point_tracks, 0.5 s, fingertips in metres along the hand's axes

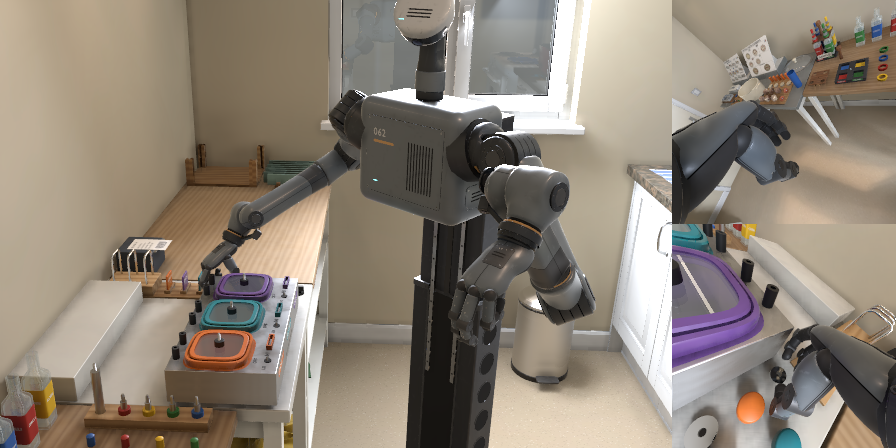R -317 185 1952, 11 97 21, -89 19 -42, 23, tips 17 19 108, 26 73 109, 6 44 75, -13 40 67. L 211 155 1058, -1 93 37, 72 -25 65, 36, tips 17 -20 124, 26 -73 124, 6 -73 124, -13 -40 67. Base. Camera 1767, 1 -93 -36
0: (213.9, 248.1, 1.927)
1: (227.6, 288.3, 1.961)
2: (212.8, 291.9, 1.943)
3 thumb: (0.017, 0.019, 0.108)
4 index: (0.026, 0.073, 0.109)
5 middle: (0.006, 0.044, 0.075)
6 ring: (-0.013, 0.040, 0.067)
10: (483.3, 253.2, 1.014)
11: (486.9, 320.3, 1.076)
12: (464.9, 333.2, 1.039)
13 thumb: (0.017, -0.020, 0.124)
14 index: (0.026, -0.073, 0.124)
15 middle: (0.006, -0.073, 0.124)
16 ring: (-0.013, -0.040, 0.067)
base: (0.000, 0.000, 0.000)

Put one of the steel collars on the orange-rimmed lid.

0: (214.4, 255.7, 1.935)
1: (228.1, 295.6, 1.969)
2: (213.2, 299.3, 1.951)
10: (483.1, 253.3, 1.013)
11: (486.8, 320.2, 1.076)
12: (464.6, 333.3, 1.039)
13 thumb: (0.016, -0.021, 0.124)
15 middle: (0.006, -0.074, 0.124)
